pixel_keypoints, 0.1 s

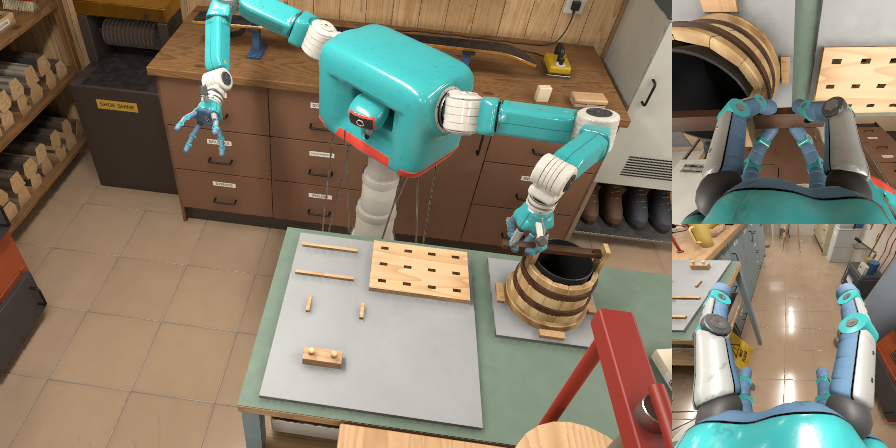R -378 -233 1504, -12 89 -44, -71 23 66, 126, tips 0 -73 123, 73 0 123, 0 73 123, -73 0 123. L 429 48 1245, -5 69 72, -80 40 -44, 26, tips 0 21 121, 19 0 121, 0 -19 120, -18 0 120. Base. Camera 1060, 5 -73 -69

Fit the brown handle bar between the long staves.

R374324500t500501500i500500500m500500500r500500500 L701474500680533503689525497t500484492i469495478m500532475r531495477 B500500500
